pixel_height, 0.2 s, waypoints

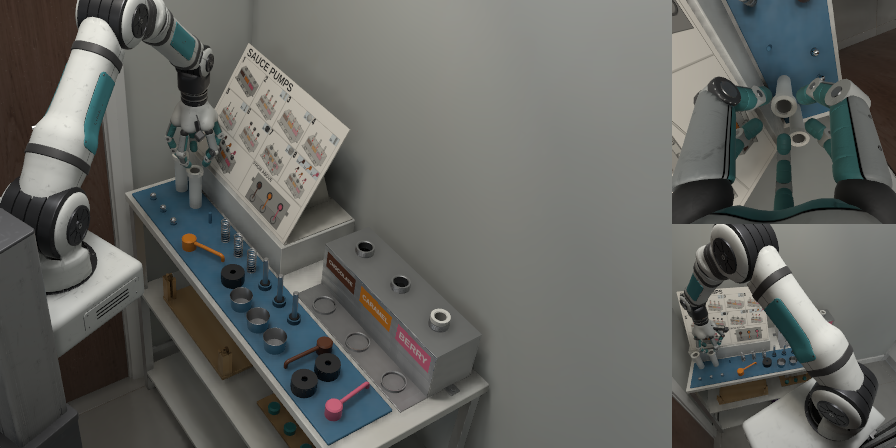R -226 1156 1602, 0 100 -1, -77 0 64, 52, tips 0 -34 146, 33 -10 146, 20 28 147, -20 27 146, -32 -11 146. Base. Camera 1330, 6 64 77, 100 -9 0

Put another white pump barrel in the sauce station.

R193155156501500500501t500500500i501500500m501500500r500500500l500500500 B500500500
